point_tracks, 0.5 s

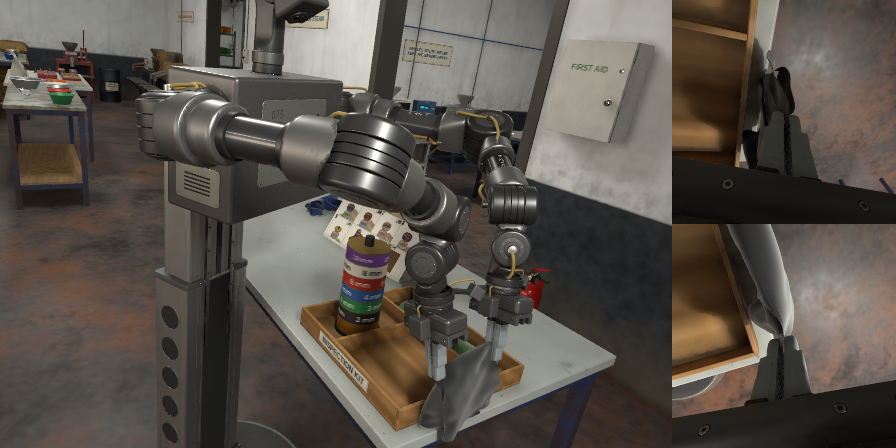R 178 260 840, 8 97 22, 53 15 -84, 3. L 305 249 917, -10 99 11, 52 14 -84, 3. Base. Camera 654, 12 -93 -34
0: (433.1, 306.7, 0.813)
1: (430.9, 367.3, 0.849)
2: (440.2, 372.7, 0.830)
10: (501.2, 291.2, 0.904)
11: (497.7, 353.9, 0.907)
12: (488.0, 349.4, 0.927)
base: (0.000, 0.000, 0.000)

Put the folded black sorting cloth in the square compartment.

0: (415.4, 301.1, 0.851)
1: (414.5, 359.6, 0.886)
2: (421.8, 363.8, 0.870)
10: (482.8, 286.6, 0.943)
11: (478.9, 346.5, 0.947)
12: (471.0, 342.9, 0.965)
